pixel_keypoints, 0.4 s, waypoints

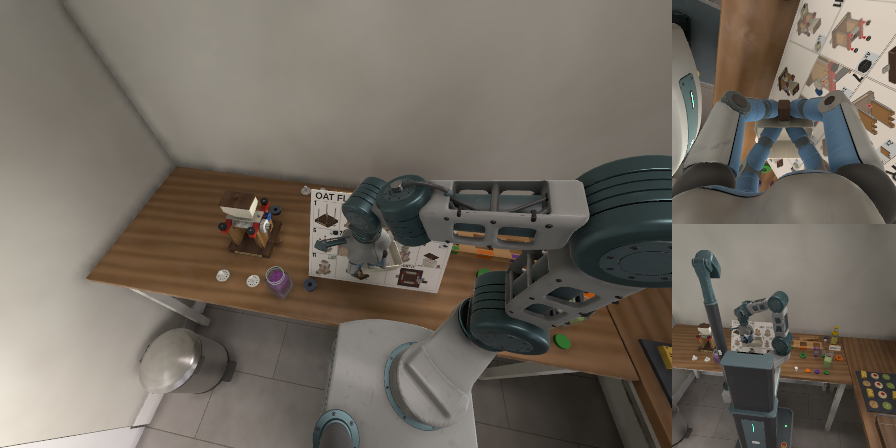R 70 87 630, 6 45 89, 55 -76 35, 17, tips 0 -19 156, 20 0 156, 0 17 155, -16 0 155. Base. Head 10 55. Camera 767, 0 -57 -82

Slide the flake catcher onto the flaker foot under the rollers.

R479527489484556498486546491t501509496i484496492m504496499r505495498 B500500500
